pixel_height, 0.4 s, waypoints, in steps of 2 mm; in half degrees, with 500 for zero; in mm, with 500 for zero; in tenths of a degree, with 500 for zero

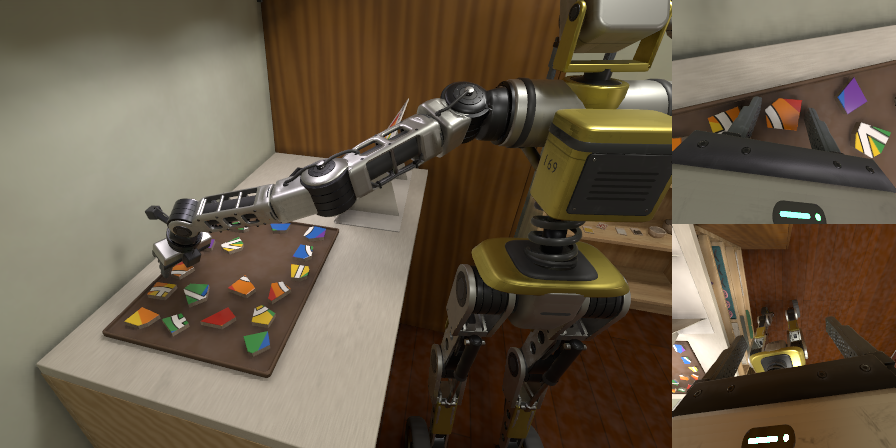R 593 183 957, 0 100 0, 100 0 -6, 110. L -373 552 674, -40 85 35, 66 0 76, 61. Base. Camera 1441, 0 54 84, 100 0 0

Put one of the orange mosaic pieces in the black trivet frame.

L178264445500500500479 B500500500
